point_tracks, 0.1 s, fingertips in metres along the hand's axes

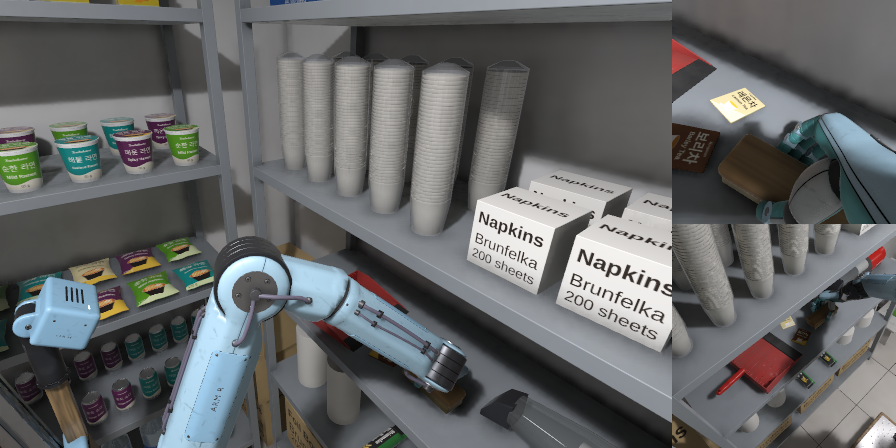R 218 348 915, -20 71 68, 74 -34 58, 54, tips 17 10 125, 21 80 125, 4 78 126, -13 76 122, -27 75 110. Camera 741, 1 -90 -43
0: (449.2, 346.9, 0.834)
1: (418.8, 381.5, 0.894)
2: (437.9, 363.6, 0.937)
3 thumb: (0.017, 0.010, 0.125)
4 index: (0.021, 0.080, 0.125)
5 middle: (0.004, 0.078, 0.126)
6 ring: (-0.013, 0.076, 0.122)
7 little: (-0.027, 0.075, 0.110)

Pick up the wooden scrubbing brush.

0: (449.9, 344.4, 0.833)
1: (421.4, 377.3, 0.897)
2: (436.6, 363.1, 0.931)
3 thumb: (0.017, 0.049, 0.115)
4 index: (0.020, 0.062, 0.122)
5 middle: (0.005, 0.059, 0.120)
6 ring: (-0.012, 0.071, 0.121)
